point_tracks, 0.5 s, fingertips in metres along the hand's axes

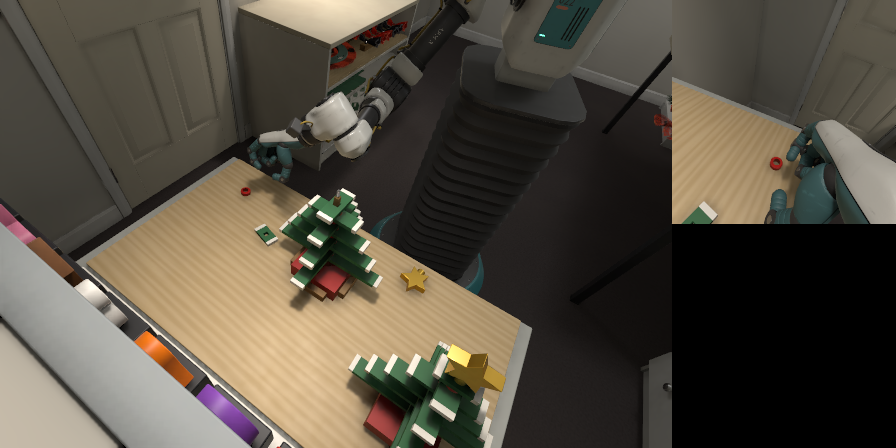R -163 -113 765, -35 78 51, -82 -52 24, 22, tips 16 21 107, 17 72 108, 7 44 74, -10 40 66, -21 39 60. Base. Camera 637, 11 -63 -77
0: (278.3, 126.3, 0.703)
1: (271.8, 178.9, 0.760)
2: (258.0, 170.1, 0.770)
3 thumb: (0.016, 0.021, 0.107)
4 index: (0.017, 0.072, 0.108)
5 middle: (0.007, 0.044, 0.074)
6 ring: (-0.010, 0.040, 0.066)
7 little: (-0.021, 0.039, 0.060)
base: (0.000, 0.000, 0.000)

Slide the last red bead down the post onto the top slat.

0: (260.3, 130.4, 0.762)
1: (257.5, 179.8, 0.817)
2: (244.7, 172.2, 0.828)
4 index: (0.016, 0.072, 0.108)
6 ring: (-0.010, 0.040, 0.065)
7 little: (-0.021, 0.039, 0.059)
